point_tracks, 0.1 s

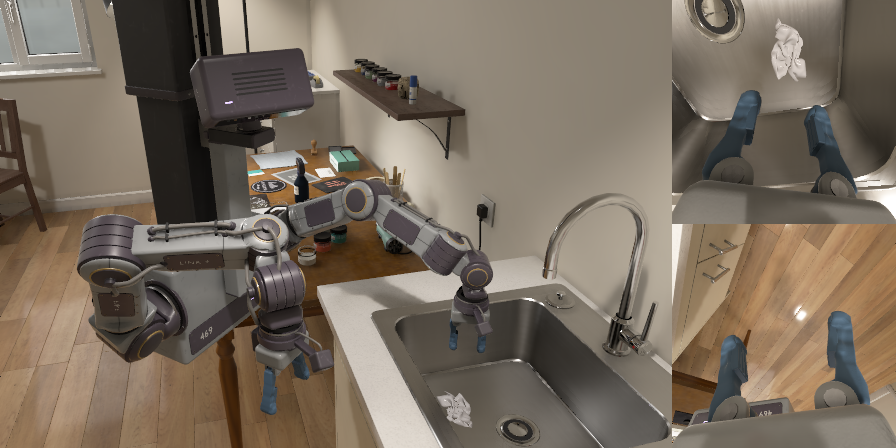R -76 247 844, 2 91 42, -51 37 -78, 72. L 274 249 1169, 2 91 42, -98 -7 18, 40. Base. Camera 898, -2 -91 -42
0: (280.1, 320.2, 0.794)
1: (301.5, 369.5, 0.880)
2: (266.3, 405.9, 0.808)
10: (471.1, 293.5, 1.118)
11: (451.6, 341.0, 1.174)
12: (480.9, 344.1, 1.163)
base: (0.000, 0.000, 0.000)

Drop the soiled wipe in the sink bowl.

0: (280.1, 320.2, 0.794)
1: (301.6, 369.5, 0.880)
2: (266.3, 405.9, 0.808)
10: (471.1, 293.3, 1.118)
11: (451.6, 340.8, 1.174)
12: (480.9, 343.9, 1.163)
